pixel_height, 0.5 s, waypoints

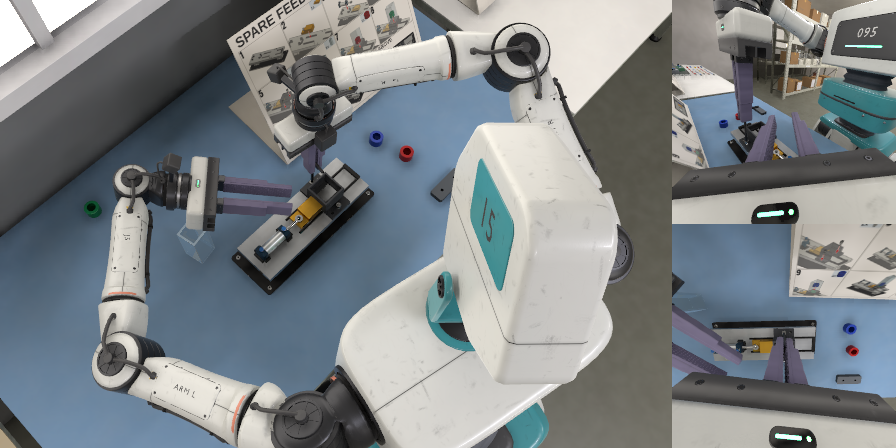R 1 1053 556, 0 100 0, 80 0 60, 4. L -47 1031 471, 98 17 1, 5 -25 -97, 30. Base. Camera 1197, 4 92 38, 100 -4 0

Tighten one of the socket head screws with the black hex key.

R312163144500623500496 L284199166 B500500500
